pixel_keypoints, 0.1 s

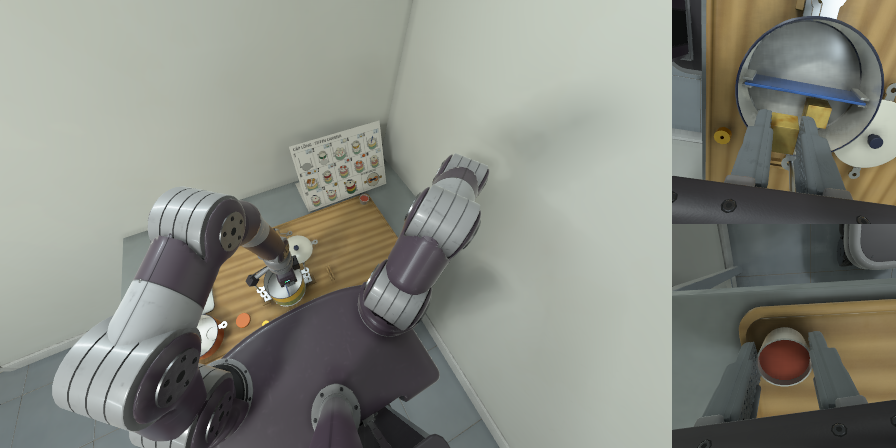R 279 145 916, 0 54 84, -85 45 -28, 43. L -154 178 756, 0 53 85, -42 -77 48, 23. Base. Camera 887, 0 -53 -85

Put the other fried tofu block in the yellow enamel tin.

R577532500574548498564557502 L447563526452576520456589526 B500500500
